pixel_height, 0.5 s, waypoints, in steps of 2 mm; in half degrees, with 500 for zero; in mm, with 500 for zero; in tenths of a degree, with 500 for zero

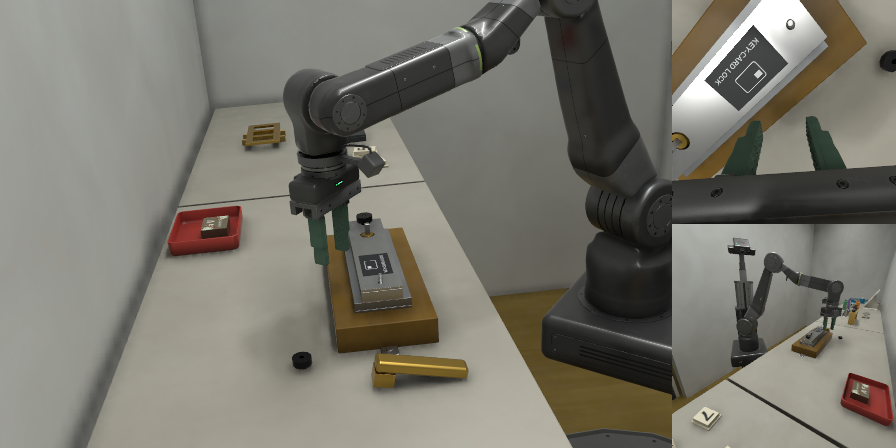R -44 439 956, 0 100 1, -57 1 -82, 41. Base. Camera 1394, -3 39 92, 100 9 0

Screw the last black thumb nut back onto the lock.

R309301462500379500500 B500500500
